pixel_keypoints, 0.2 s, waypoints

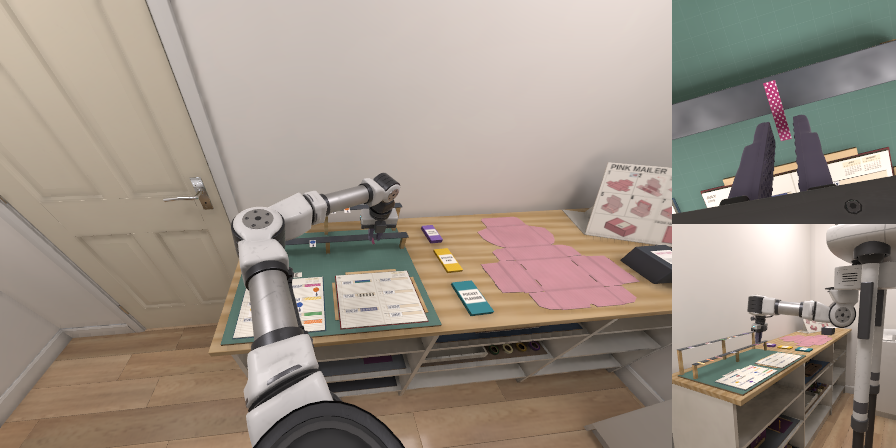R 135 45 789, 0 65 76, 100 -3 2, 17. Base. Camera 1479, 0 -78 -63

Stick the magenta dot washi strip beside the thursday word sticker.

R542483504532517504542516506 B500500500
